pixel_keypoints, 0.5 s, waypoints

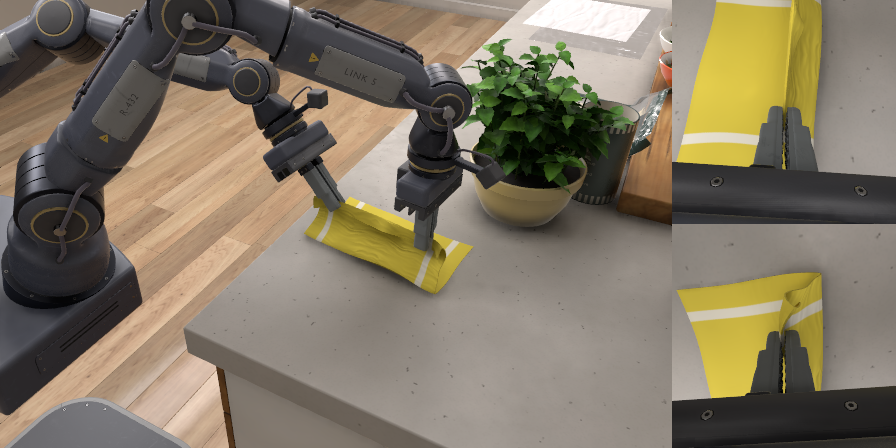R 128 22 914, -1 81 58, -58 47 -66, 2. L -3 -36 989, 55 83 11, -58 47 -66, 2. Camera 612, 0 -81 -58

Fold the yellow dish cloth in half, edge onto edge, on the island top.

R601427535596524531590533534 L464381534502476533508468530
